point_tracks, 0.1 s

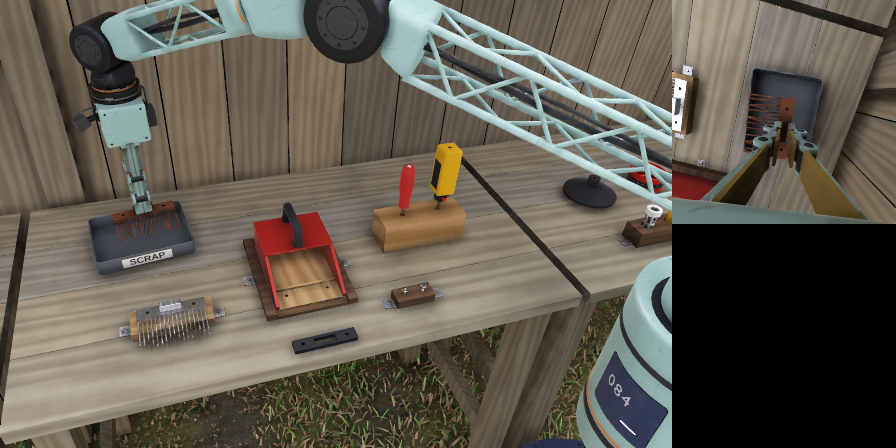R -410 -50 1218, -2 79 61, -43 -56 71, 11. Base. Camera 825, 3 -79 -61
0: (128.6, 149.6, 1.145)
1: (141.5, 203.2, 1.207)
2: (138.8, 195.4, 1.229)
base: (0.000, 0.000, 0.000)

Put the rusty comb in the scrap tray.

0: (127.9, 155.8, 1.158)
1: (139.5, 206.9, 1.225)
2: (137.7, 201.7, 1.239)
